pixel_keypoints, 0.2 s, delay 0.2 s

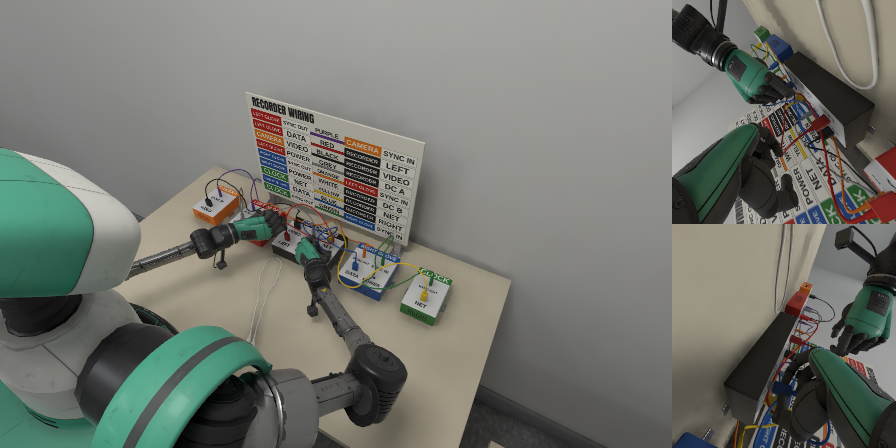R -44 70 1138, 46 -30 83, -87 -33 36, 5, tips 17 33 106, 20 60 108, 7 45 62, -10 43 56, -22 41 51. L -179 -29 1132, 36 -61 71, -93 -25 26, 15, tips 17 -26 106, 17 -68 107, 7 -44 74, -10 -40 66, -21 -39 60. Base. Camera 917, -1 -71 -70

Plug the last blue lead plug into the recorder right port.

R465561503488538506484535502t503516491i502482488m500500501r500500500l500500501 L417523500432480501445487499t500500500i500500500m500500500r500500500l500500500
